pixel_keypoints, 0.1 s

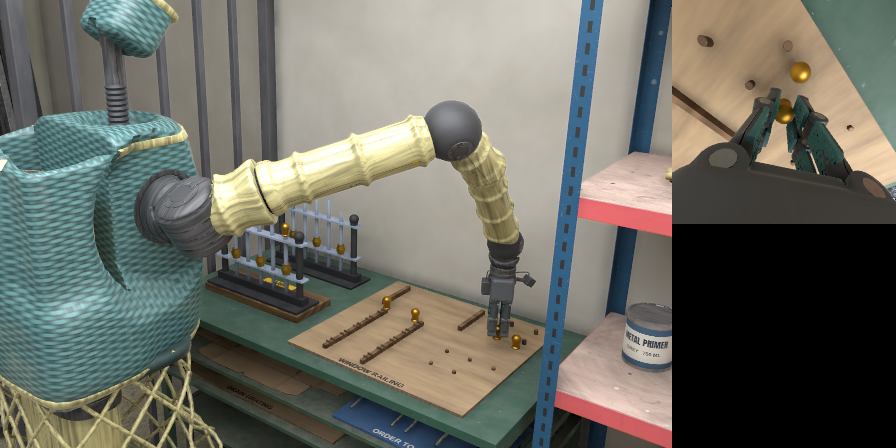R 413 263 1831, 0 94 34, -15 33 -93, 20. Base. Camera 915, 0 -94 -33

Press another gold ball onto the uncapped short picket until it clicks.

R658576504654638499654642509 B500500500
